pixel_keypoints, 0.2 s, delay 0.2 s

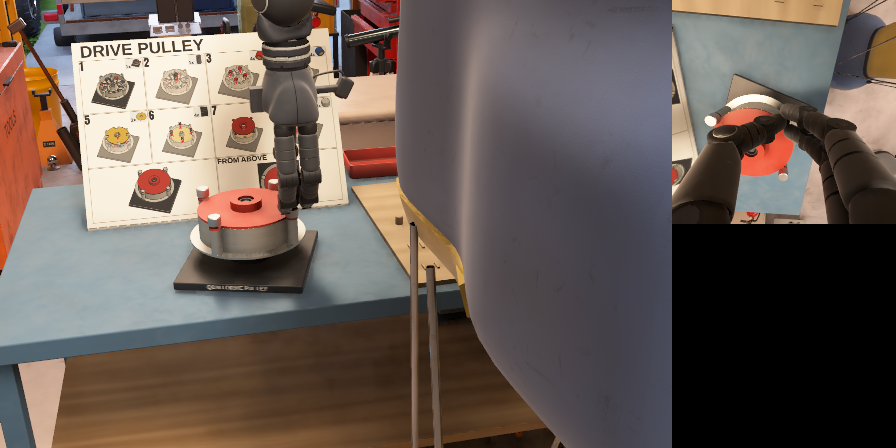R -56 -38 1080, 3 91 42, 24 40 -88, 0, tips 0 -8 174, 15 5 176, -15 10 178. Camera 534, -2 -91 -42

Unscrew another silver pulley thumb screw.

R451329503449455499462459507t500509497i500494498m500490496
